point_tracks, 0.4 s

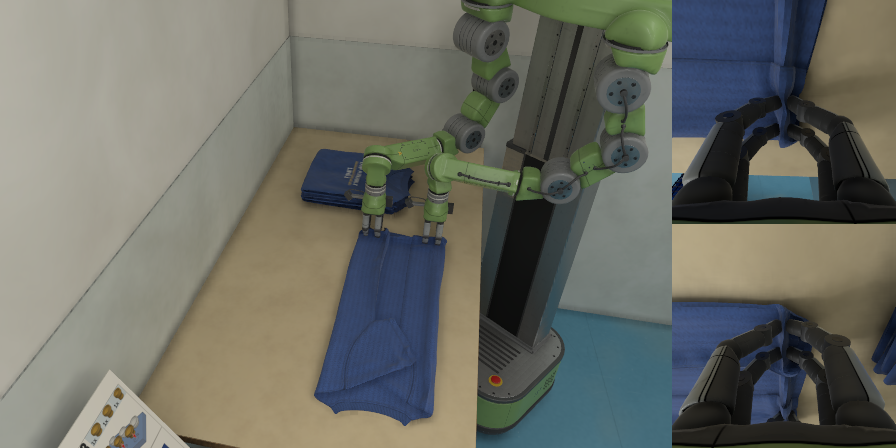R 112 23 1778, -2 79 61, 19 -59 78, 0, tips 19 -8 146, 18 9 147, -18 9 147, -18 -8 147. L 288 44 1751, -1 79 61, 19 -60 78, 2, tips 19 9 146, 18 -9 146, -18 -10 146, -18 10 145. Base. Camera 1130, 1 -79 -61
0: (373.7, 198.3, 1.705)
1: (371.0, 232.4, 1.770)
2: (372.0, 228.4, 1.786)
3: (0.019, -0.008, 0.146)
4: (0.018, 0.009, 0.147)
5: (-0.018, 0.009, 0.147)
6: (-0.018, -0.008, 0.147)
10: (435.3, 205.4, 1.678)
11: (430.8, 235.4, 1.760)
12: (430.4, 239.9, 1.743)
13: (0.019, 0.009, 0.146)
14: (0.018, -0.009, 0.146)
15: (-0.018, -0.010, 0.146)
16: (-0.018, 0.010, 0.145)
base: (0.000, 0.000, 0.000)

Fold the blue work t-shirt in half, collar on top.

0: (374.9, 190.0, 1.686)
1: (371.6, 225.1, 1.750)
2: (372.5, 221.1, 1.766)
3: (0.018, 0.017, 0.130)
4: (0.018, -0.030, 0.120)
5: (-0.018, -0.031, 0.119)
6: (-0.018, 0.029, 0.121)
10: (437.4, 197.1, 1.660)
11: (432.3, 228.4, 1.740)
12: (431.9, 232.4, 1.724)
13: (0.018, -0.016, 0.131)
14: (0.018, 0.027, 0.123)
15: (-0.018, 0.025, 0.123)
16: (-0.018, -0.024, 0.124)
